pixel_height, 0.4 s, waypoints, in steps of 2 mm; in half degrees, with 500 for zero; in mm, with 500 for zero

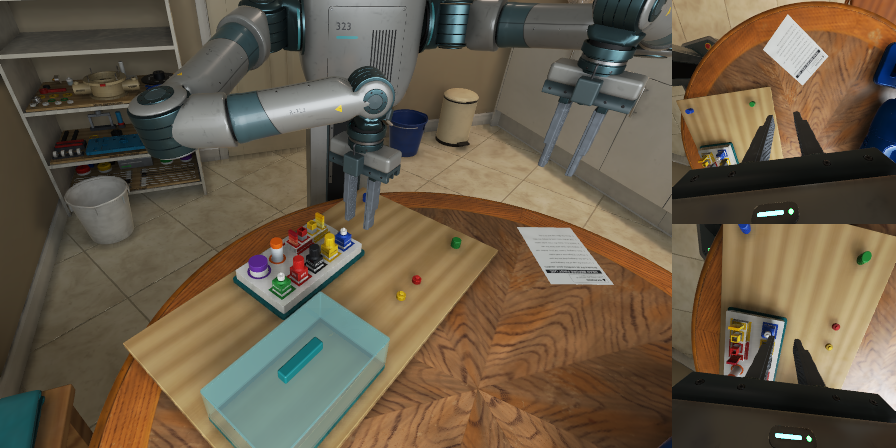R 63 491 655, 0 100 1, 79 0 -61, 35. L 409 342 633, -1 100 1, 76 1 -65, 36. Camera 1382, 2 61 79, 100 -3 0

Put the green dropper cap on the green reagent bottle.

R419222428500378500500 L583167527499500499500
